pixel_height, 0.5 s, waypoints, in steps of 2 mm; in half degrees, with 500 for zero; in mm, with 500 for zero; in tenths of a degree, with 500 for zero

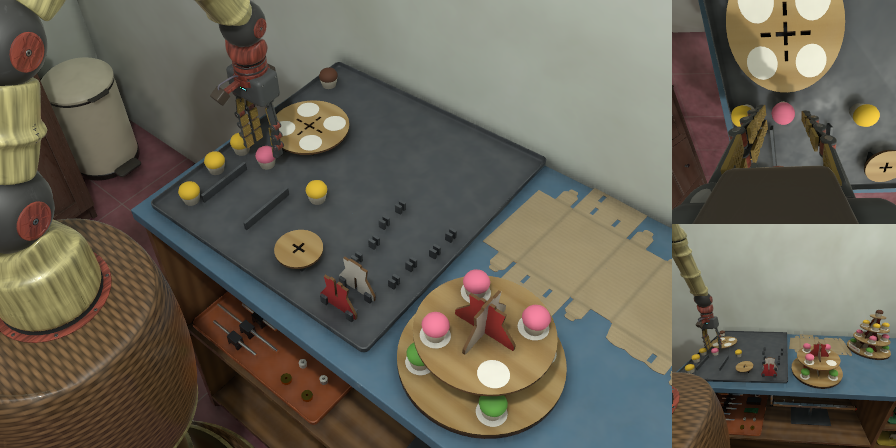R -216 1031 1170, 0 100 0, 75 0 -66, 57. Base. Camera 1899, -5 74 67, 100 7 0

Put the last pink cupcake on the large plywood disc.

R265151419501501500500 B500500500
